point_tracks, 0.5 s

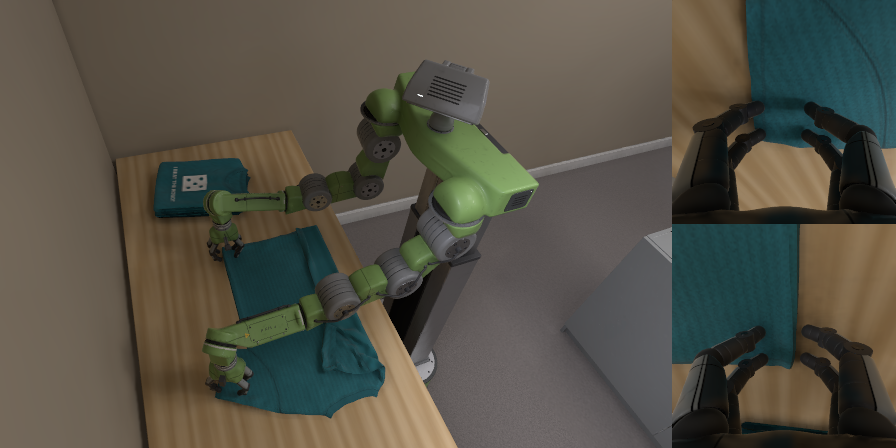R -386 102 1587, -8 67 74, -93 22 -30, 40, tips 19 -28 147, 18 28 147, -18 27 146, -18 -28 147. L -299 457 1278, -8 67 74, 99 13 -2, 43, tips 19 29 146, 18 -30 147, -18 -30 146, -18 30 147. Base. Camera 2100, 8 -67 -74
0: (222.3, 229.5, 1.498)
1: (234.2, 249.8, 1.596)
2: (217.3, 253.8, 1.578)
3: (0.019, -0.028, 0.147)
4: (0.018, 0.028, 0.147)
5: (-0.018, 0.027, 0.146)
6: (-0.018, -0.028, 0.147)
10: (225.7, 365.0, 1.189)
11: (241.0, 384.8, 1.278)
12: (219.1, 381.7, 1.279)
13: (0.019, 0.029, 0.146)
14: (0.018, -0.030, 0.147)
15: (-0.018, -0.030, 0.146)
16: (-0.018, 0.030, 0.147)
base: (0.000, 0.000, 0.000)

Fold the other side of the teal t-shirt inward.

0: (223.0, 231.9, 1.508)
1: (234.6, 251.9, 1.606)
2: (217.9, 255.8, 1.588)
3: (0.019, -0.027, 0.147)
6: (-0.018, -0.027, 0.146)
10: (226.4, 366.8, 1.198)
11: (241.3, 386.4, 1.286)
12: (219.6, 383.3, 1.287)
13: (0.019, 0.030, 0.146)
